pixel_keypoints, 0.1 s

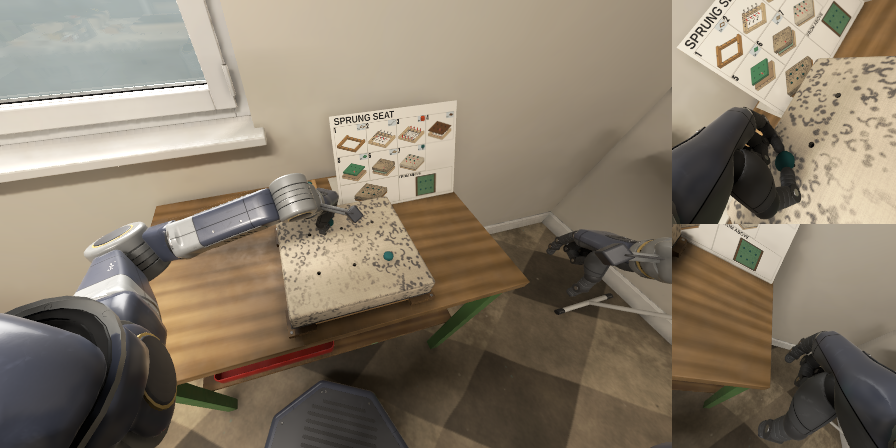R 465 93 504, 0 64 77, 13 -76 64, 54, tips 15 0 124, 15 94 125, 6 44 75, -10 41 66, -21 39 59. L -19 -2 642, 2 60 80, -31 76 -57, 11, tips 18 -29 107, 18 -64 108, 7 -45 64, -10 -43 57, -22 -42 51. Base. Head 11 50. Camera 611, 0 -64 -77

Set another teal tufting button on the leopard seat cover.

R774512500731588504717545496i500500500m500500500r500500499l500500499 L503470448501522459504513451t499495498i501507497m500499499r499500499l500500500 B500500500
